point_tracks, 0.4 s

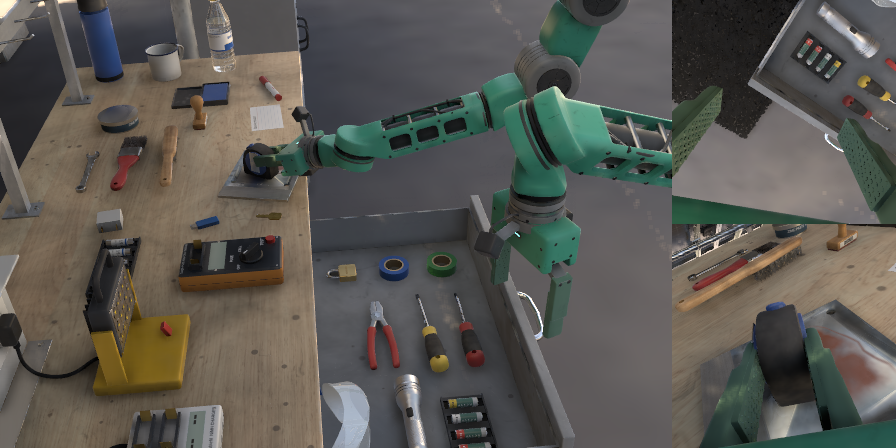R -158 -142 1588, -80 1 60, 50 -52 69, 32. L 242 96 963, 6 82 58, -40 -51 76, 104. Base. Camera 991, -6 -82 -58
0: (304.5, 151.9, 1.517)
1: (253.2, 161.6, 1.571)
2: (267.2, 150.3, 1.606)
10: (533.0, 221.7, 0.894)
11: (496.7, 271.2, 1.010)
12: (554.1, 328.2, 0.916)
base: (0.000, 0.000, 0.000)

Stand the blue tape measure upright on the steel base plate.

0: (304.7, 152.4, 1.517)
1: (250.7, 164.1, 1.565)
2: (269.8, 148.7, 1.613)
10: (532.9, 221.7, 0.894)
11: (496.6, 271.2, 1.010)
12: (554.0, 328.2, 0.916)
